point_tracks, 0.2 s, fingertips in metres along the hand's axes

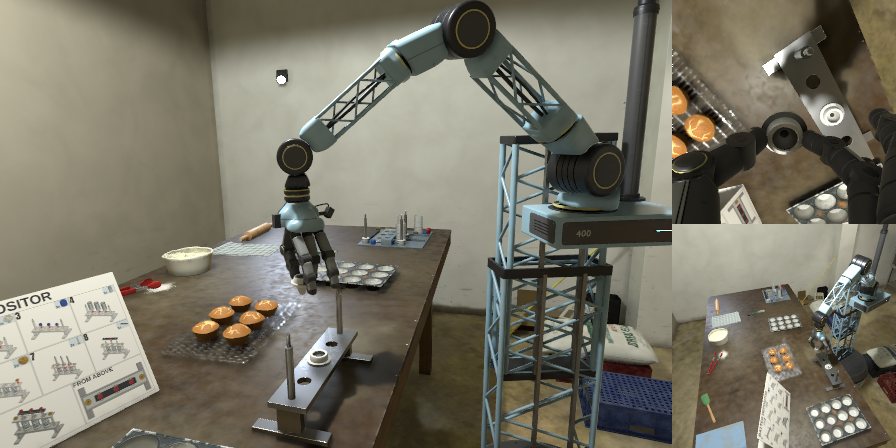R -83 118 1042, 3 98 19, 58 14 -80, 34, tips 0 -29 175, 30 96 176, 0 28 178, -30 95 176. Base. Camera 566, -3 -98 -20
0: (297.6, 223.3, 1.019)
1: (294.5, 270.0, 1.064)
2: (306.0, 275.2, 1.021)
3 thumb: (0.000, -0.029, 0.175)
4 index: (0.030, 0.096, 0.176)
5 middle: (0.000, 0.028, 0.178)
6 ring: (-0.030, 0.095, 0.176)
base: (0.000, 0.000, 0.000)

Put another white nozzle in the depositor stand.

0: (297.5, 223.4, 1.019)
1: (295.9, 270.9, 1.058)
2: (304.3, 274.5, 1.026)
3 thumb: (0.000, -0.006, 0.166)
4 index: (0.030, 0.095, 0.176)
5 middle: (0.000, -0.010, 0.161)
base: (0.016, 0.000, 0.046)
